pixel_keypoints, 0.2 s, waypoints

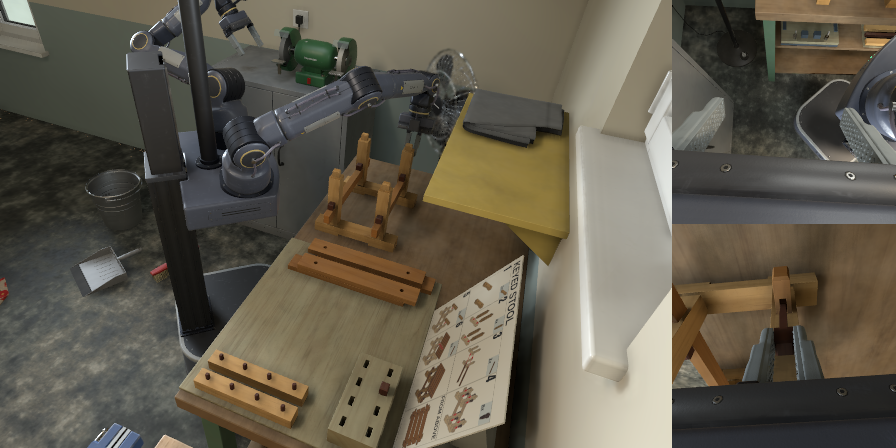R 247 -240 1526, -15 90 41, 93 27 -26, 17. L -310 -639 1659, 51 81 30, -43 54 -72, 110. Base. Camera 928, 5 -78 -62

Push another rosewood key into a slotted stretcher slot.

R580344505569396504575398507 L395189500 B500500500
